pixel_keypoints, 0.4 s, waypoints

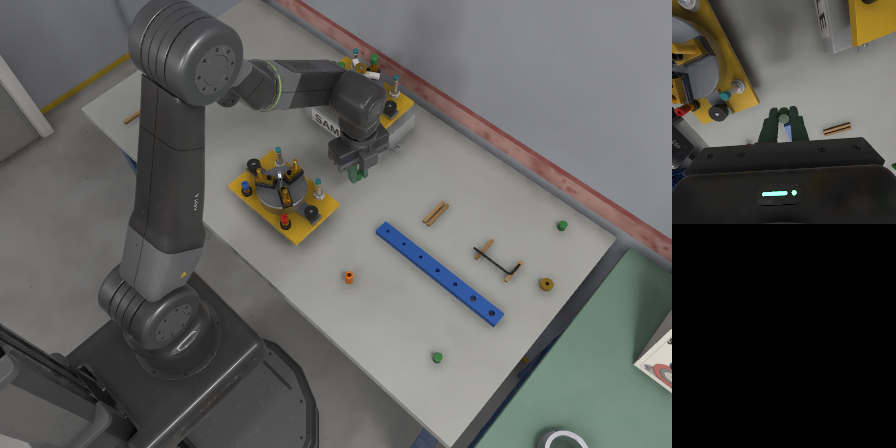R 45 -103 1154, 2 49 87, 86 -46 23, 16. Base. Camera 1068, -1 -49 -87

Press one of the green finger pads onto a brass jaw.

R472339480473403481477392482 B500500500
